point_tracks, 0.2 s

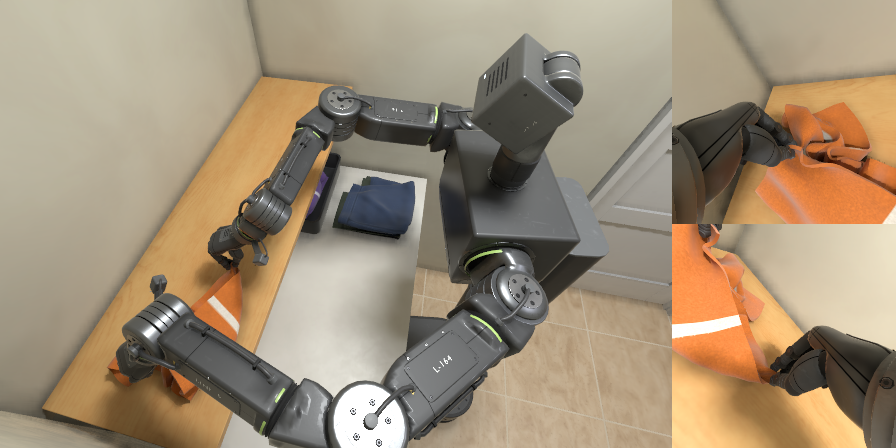R -238 87 767, -9 59 80, -100 -5 -7, 0, tips 13 27 105, 21 40 105, 6 39 106, -9 36 47, -18 35 43. L -321 226 623, 4 33 94, 90 -42 11, 0, tips 11 -33 105, 20 -39 104, 5 -39 105, -8 -36 47, -18 -35 42. Base. Camera 1134, -3 -59 -81
0: (218.0, 231.3, 0.671)
1: (232.7, 262.3, 0.768)
2: (223.6, 262.0, 0.767)
3: (0.013, 0.027, 0.105)
4: (0.021, 0.040, 0.105)
5: (0.006, 0.039, 0.106)
6: (-0.009, 0.036, 0.047)
7: (-0.018, 0.035, 0.043)
10: (114.6, 349.1, 0.509)
11: (162.5, 345.4, 0.624)
12: (151.9, 350.4, 0.622)
13: (0.011, -0.033, 0.105)
14: (0.020, -0.039, 0.104)
15: (0.005, -0.039, 0.105)
16: (-0.008, -0.036, 0.047)
17: (-0.018, -0.035, 0.042)
base: (0.000, 0.000, 0.000)

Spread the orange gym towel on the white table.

0: (221.3, 222.1, 0.662)
1: (233.5, 254.4, 0.759)
2: (224.2, 253.6, 0.758)
3: (0.019, 0.071, 0.078)
4: (0.011, 0.020, 0.093)
5: (0.001, 0.018, 0.090)
6: (-0.009, 0.035, 0.047)
7: (-0.018, 0.034, 0.044)
10: (117.6, 333.7, 0.508)
11: (161.5, 338.3, 0.619)
12: (150.2, 342.0, 0.617)
13: (0.019, -0.074, 0.076)
14: (0.012, -0.019, 0.093)
15: (0.002, -0.019, 0.090)
17: (-0.018, -0.034, 0.043)
